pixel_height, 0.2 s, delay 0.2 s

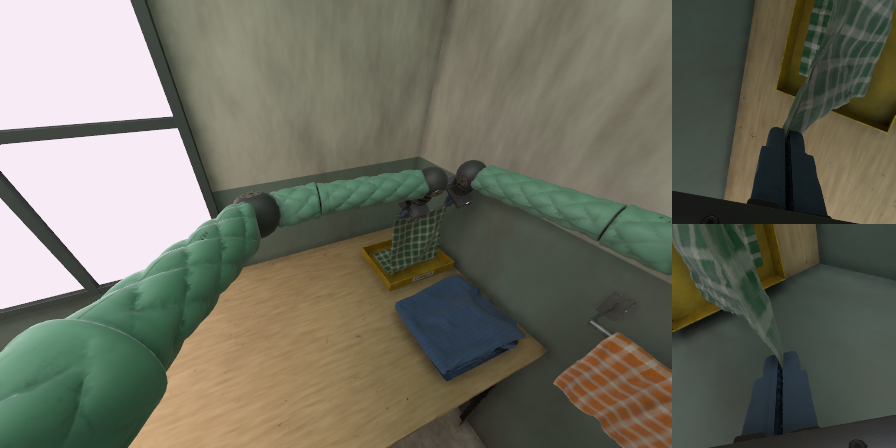R 444 494 829, 7 83 55, -34 -50 80, 2. L 238 493 743, -20 86 46, 33 50 -80, 2. Base. Head 8 35. Camera 821, 0 58 81, 100 1 0

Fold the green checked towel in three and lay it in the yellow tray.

R441205299501501498498 L396217300500500499498 B500500500
